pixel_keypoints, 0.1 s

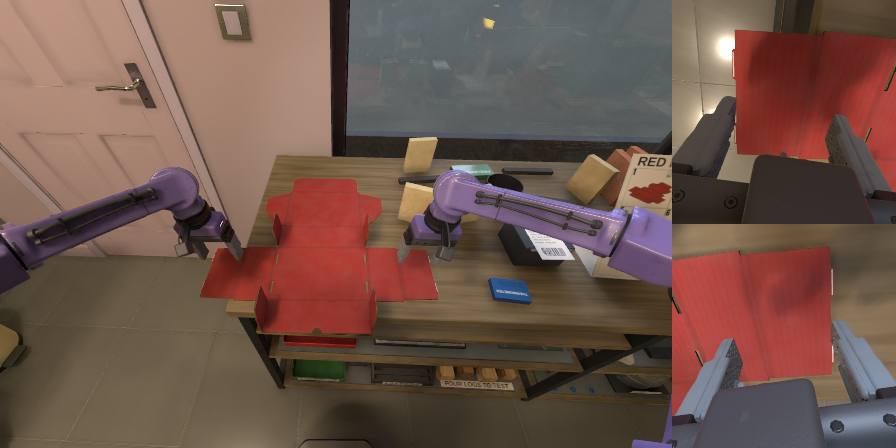R 201 78 681, -11 66 75, 99 4 10, 80. L -280 70 688, 11 66 74, 99 -1 -14, 80. Base. Head 0 47. Camera 1394, 0 -68 -73

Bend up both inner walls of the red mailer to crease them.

R604505511567554507607555505 L358499512399550508361548507 B500500500
